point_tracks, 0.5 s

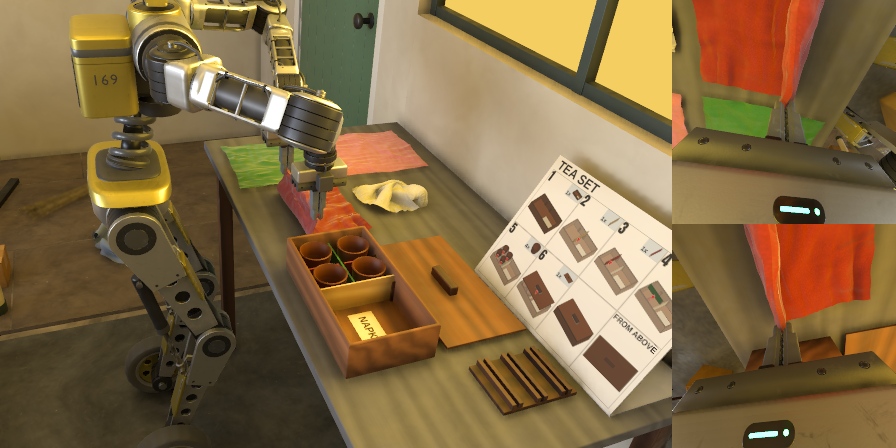R -42 -24 1387, -6 85 53, 93 -15 34, 2. L -123 -138 1558, -7 84 54, -93 14 -34, 2. Base. Camera 803, 7 -84 -53
0: (318.6, 163.3, 1.324)
1: (311.2, 212.8, 1.384)
2: (320.5, 211.4, 1.391)
10: (286.4, 122.2, 1.494)
11: (280.9, 167.7, 1.554)
12: (289.4, 166.7, 1.562)
base: (0.000, 0.000, 0.000)

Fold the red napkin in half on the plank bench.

0: (341.4, 161.6, 1.343)
1: (333.6, 210.5, 1.403)
2: (341.9, 209.2, 1.410)
10: (307.3, 121.7, 1.514)
11: (301.4, 166.6, 1.575)
12: (309.0, 165.7, 1.581)
